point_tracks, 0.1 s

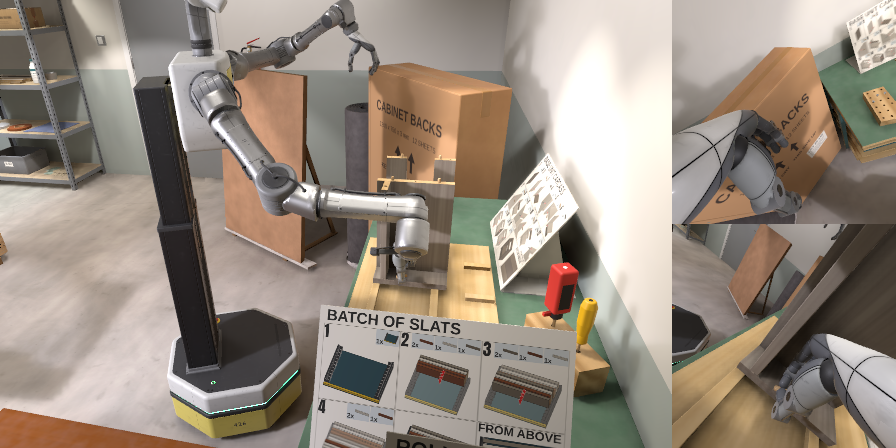R 177 141 1297, 4 83 56, 9 -56 82, 0, tips 18 40 122, 19 57 124, 7 49 68, -11 47 61. L 103 -622 1927, -14 90 42, -99 -11 -10, 67, tips 12 -9 134, 25 -93 135, 7 -93 136, -12 -93 132. Base. Camera 1509, -3 -89 -45
0: (401.4, 239.4, 1.229)
1: (400.0, 277.4, 1.289)
2: (399.8, 272.6, 1.305)
3: (0.018, 0.040, 0.122)
4: (0.019, 0.057, 0.124)
5: (0.007, 0.049, 0.068)
6: (-0.011, 0.047, 0.061)
10: (365.3, 37.7, 1.877)
11: (349.7, 67.6, 1.923)
12: (371.0, 70.6, 1.931)
13: (0.012, -0.009, 0.134)
14: (0.025, -0.093, 0.135)
15: (0.007, -0.093, 0.136)
16: (-0.012, -0.093, 0.132)
base: (0.000, 0.000, 0.000)

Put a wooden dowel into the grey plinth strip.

0: (400.8, 242.2, 1.214)
1: (399.3, 280.5, 1.273)
2: (399.1, 275.7, 1.289)
3: (0.019, 0.047, 0.120)
4: (0.020, 0.052, 0.121)
5: (0.007, 0.048, 0.069)
6: (-0.011, 0.046, 0.061)
10: (365.4, 37.7, 1.877)
11: (349.8, 67.6, 1.923)
12: (371.1, 70.7, 1.931)
13: (0.012, -0.008, 0.134)
14: (0.026, -0.092, 0.135)
